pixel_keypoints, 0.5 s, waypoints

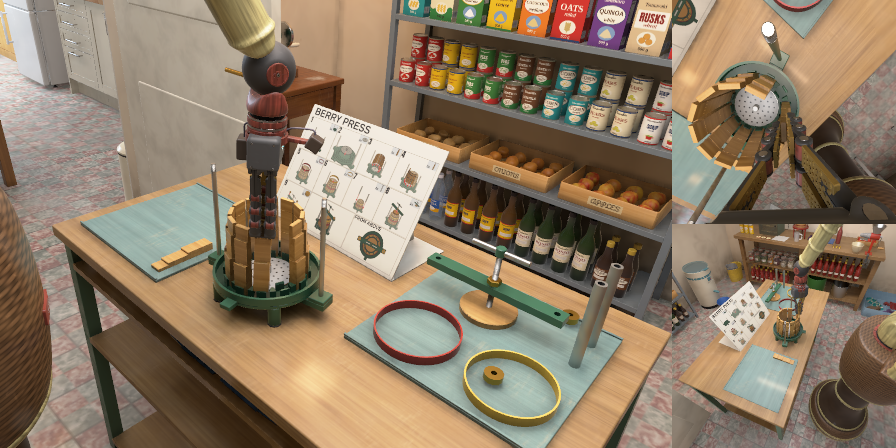R -128 3 972, -9 87 49, -2 49 -87, 7. Base. Camera 678, 4 -87 -48

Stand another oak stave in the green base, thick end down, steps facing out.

R431412502429500499428509505
